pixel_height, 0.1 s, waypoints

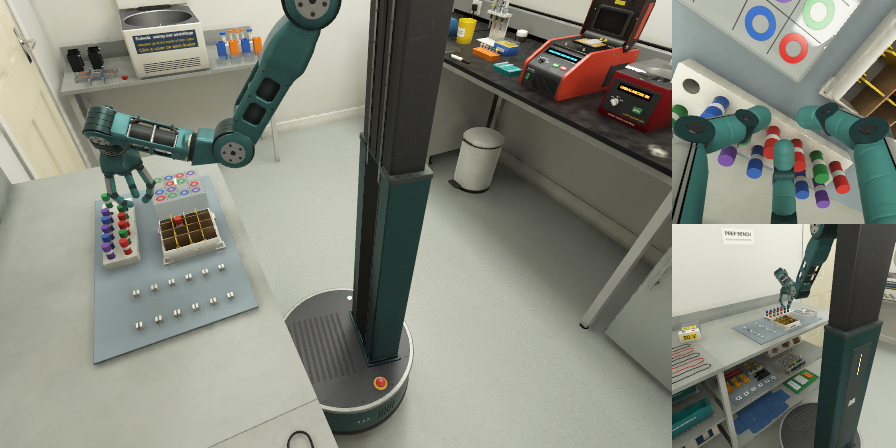R -516 607 806, 1 100 0, 49 -1 -87, 25, tips 0 -21 153, 18 10 153, -18 11 153. Base. Camera 705, 0 65 76, 100 0 0

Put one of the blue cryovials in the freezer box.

R117190097501518501499i500500500m499500500 B500500499
